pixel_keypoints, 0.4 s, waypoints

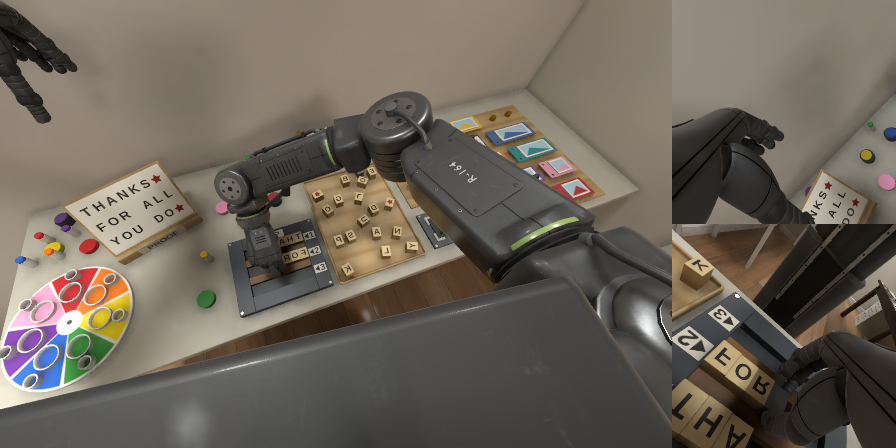R -133 84 589, 0 48 88, 32 83 -45, 22, tips 13 22 104, 20 56 105, 5 57 105, -8 36 47, -18 35 43. L -345 -167 314, 0 48 88, 22 86 -47, 81, tips 13 10 103, 18 -89 104, 3 -90 105, -11 -90 102, -24 -88 86. Base. Head -13 61. Camera 590, 0 -48 -88

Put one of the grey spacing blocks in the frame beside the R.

R429520500t500499500i500501500m500501500r500499501l500500500 L108112500205335500229260500
